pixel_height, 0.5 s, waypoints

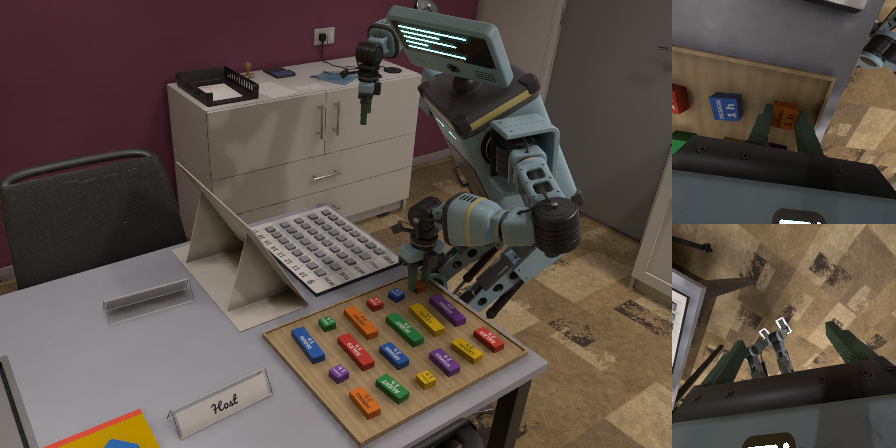R 129 715 2004, 1 100 -1, 16 1 99, 110. L 248 920 1312, 1 100 0, 85 0 53, 31. Base. Camera 945, 2 50 87, 100 -4 0

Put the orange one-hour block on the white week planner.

L417277043500500500489 B500500500
